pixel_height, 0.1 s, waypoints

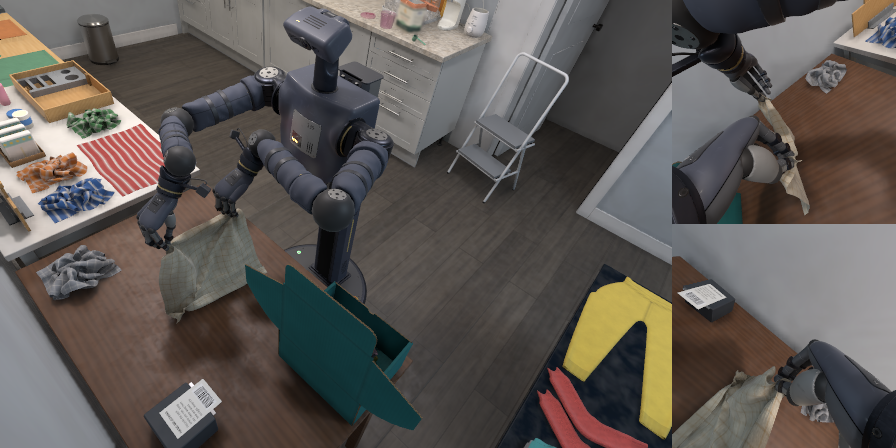R -351 814 686, 5 100 -3, -59 1 -80, 0, tips 14 44 124, 21 53 126, 6 51 125, -12 47 122, -28 49 110. L -221 813 834, -4 100 4, 72 1 70, 0, tips 16 -41 124, 22 -52 126, 8 -51 125, -13 -47 122, -27 -49 109. Base. Camera 1057, 8 71 70, 99 -11 0

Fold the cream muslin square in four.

R167237274500507501500t507539475i498475487m499488493r500500500l500501500 L230201275501497499500t505460476i496524487m497512494r500500500l500499500
